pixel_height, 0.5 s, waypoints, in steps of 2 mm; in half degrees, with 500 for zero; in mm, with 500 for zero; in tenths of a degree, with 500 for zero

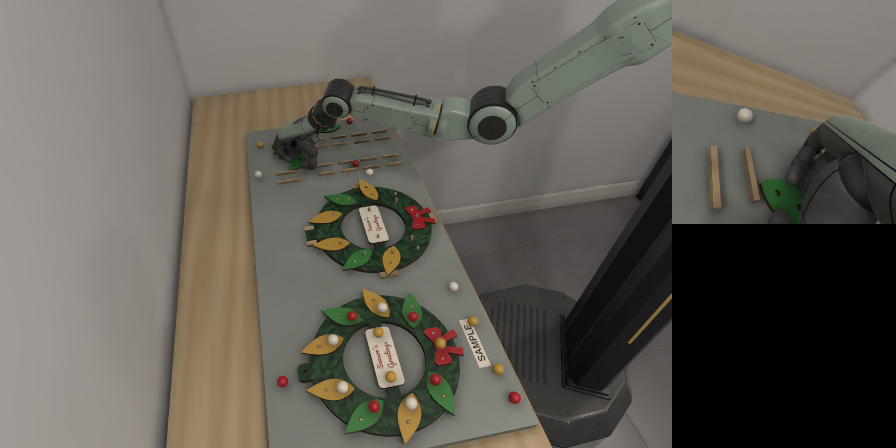R -131 763 962, -2 100 1, -87 -2 49, 18, tips 22 30 128, 23 82 130, 8 52 83, -14 48 74. Base. Camera 1636, -2 72 69, 100 3 0

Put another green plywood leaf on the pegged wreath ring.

R296162440500500500485t500502500i500496499m500501494r500501495
